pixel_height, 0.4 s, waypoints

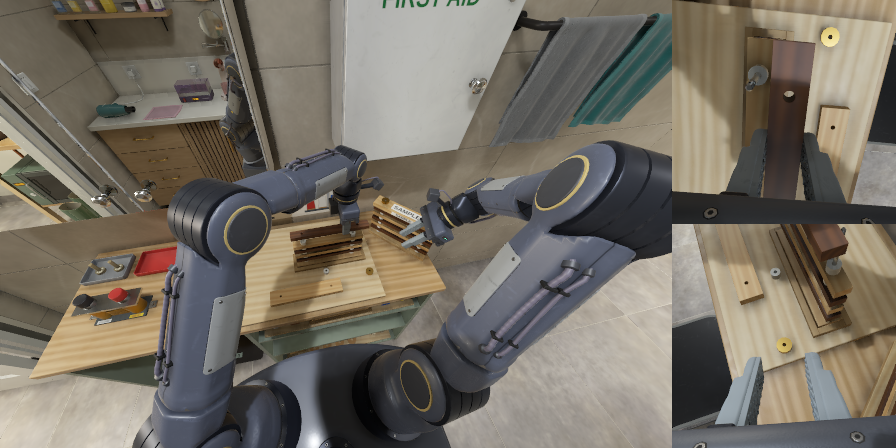R 203 525 391, -64 77 4, 5 0 100, 32. L 25 522 434, 0 100 0, 21 0 -98, 25. Base. Camera 742, 0 76 65, 100 0 0

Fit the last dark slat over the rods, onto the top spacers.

L343225218500500500492 B500500500
